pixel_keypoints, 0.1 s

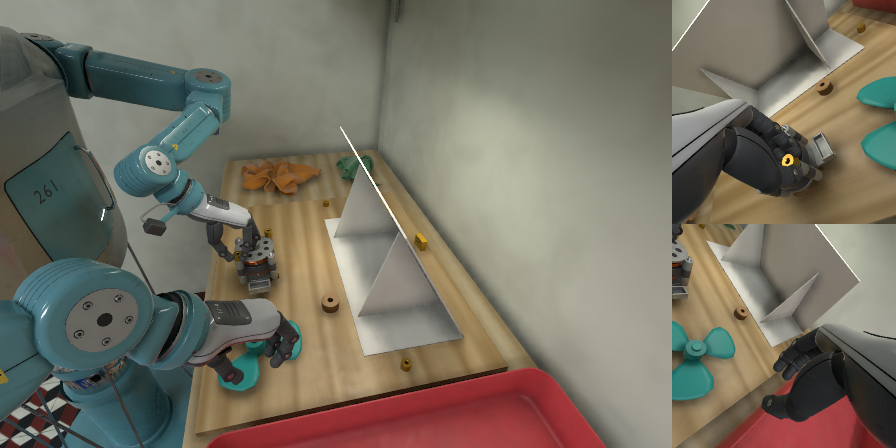R -101 174 404, 0 80 60, 82 -34 45, 32, tips 15 23 124, 24 70 125, 6 70 126. L -195 59 643, 0 80 60, -93 22 -31, 12, tips 15 -31 124, 25 -54 126, 6 -61 126. Base. Camera 547, 1 -80 -60

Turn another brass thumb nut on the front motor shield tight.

R402611500t500500500i500500500m500500500 L390467500397545503407541497t501490498i498503498m500505499 B500500500
